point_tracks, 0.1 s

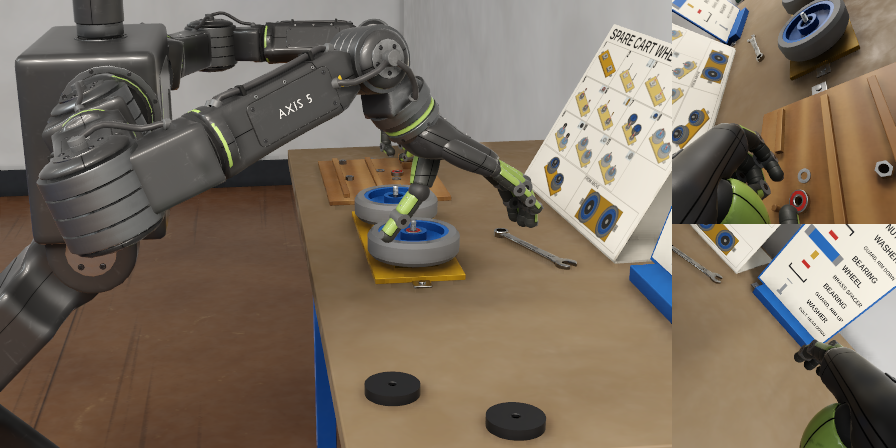R 127 9 1170, 2 95 31, 93 -13 33, 96, tips 15 -31 112, 21 124 112, 4 125 113, -12 125 110, -29 120 89. L 109 -110 1900, 2 96 29, -47 -25 85, 13, tips 18 -27 106, 17 -66 108, 6 -44 74, -10 -40 66, -21 -39 60. Base. Camera 508, -2 -95 -31
0: (454.9, 121.4, 1.134)
1: (404.1, 238.0, 1.151)
2: (501.2, 224.2, 1.189)
3: (0.015, -0.031, 0.112)
4: (0.021, 0.124, 0.112)
5: (0.004, 0.125, 0.113)
6: (-0.012, 0.125, 0.110)
7: (-0.029, 0.120, 0.089)
10: (396.9, 91.8, 1.865)
11: (392.5, 158.3, 1.914)
12: (402.2, 162.0, 1.886)
13: (0.018, -0.027, 0.106)
14: (0.017, -0.066, 0.108)
15: (0.006, -0.044, 0.074)
16: (-0.010, -0.040, 0.066)
17: (-0.021, -0.039, 0.060)
base: (0.000, 0.000, 0.000)

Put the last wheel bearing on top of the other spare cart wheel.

0: (454.9, 121.4, 1.134)
1: (404.0, 238.0, 1.151)
2: (501.2, 224.1, 1.189)
10: (397.2, 95.8, 1.867)
11: (392.3, 161.9, 1.917)
12: (403.1, 166.1, 1.886)
13: (0.018, -0.024, 0.107)
14: (0.017, -0.069, 0.108)
16: (-0.010, -0.040, 0.067)
